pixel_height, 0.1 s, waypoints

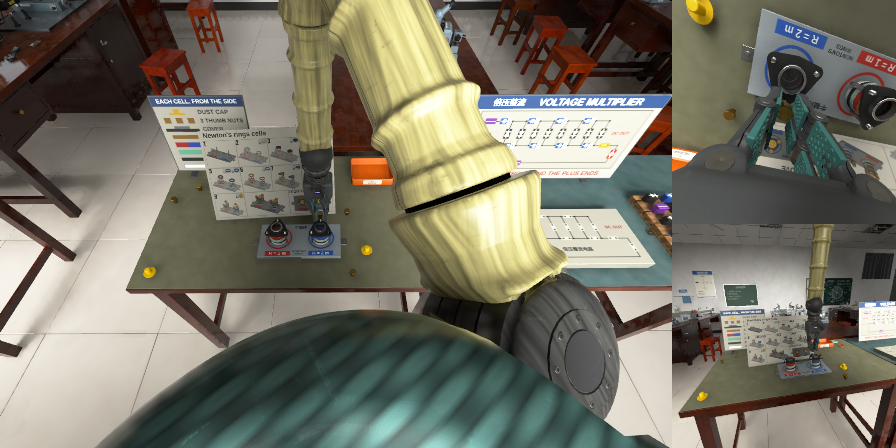R -50 735 589, 0 100 -1, -100 0 -1, 16. Base. Head -38 54. Camera 833, 0 81 59, 100 0 0

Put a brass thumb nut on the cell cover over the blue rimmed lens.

R319212092500499500484 B500500500 E503499
